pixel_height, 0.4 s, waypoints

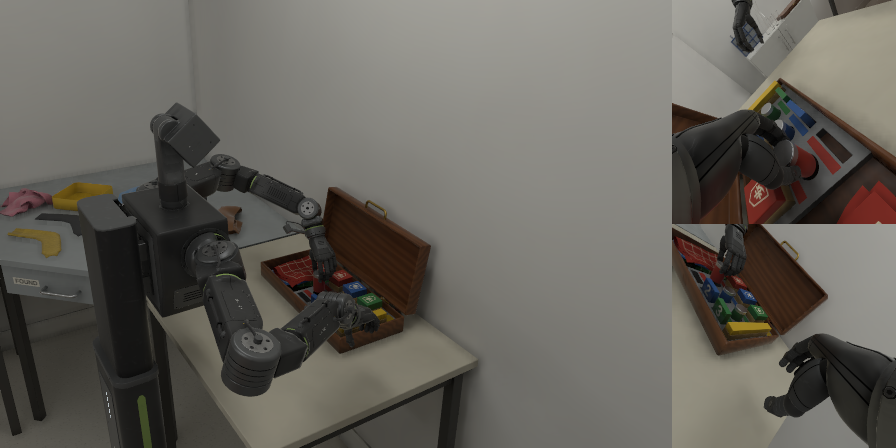R 68 901 1291, 11 98 18, 52 -21 83, 43, tips 12 12 104, 18 67 105, 3 68 105, -11 68 102, -24 69 92. L -36 958 1682, 0 100 0, -45 0 90, 29, tips 13 -20 104, 18 -61 106, 4 -62 105, -10 -56 102, -23 -58 92. Base. Camera 1048, 1 42 91, 100 -2 0

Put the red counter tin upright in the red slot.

R356334147500500500501t500500500i500500500m500500500r500500500 L318276085500500500485t501484496i499511498m500505499r500500500l500500500 B500500500
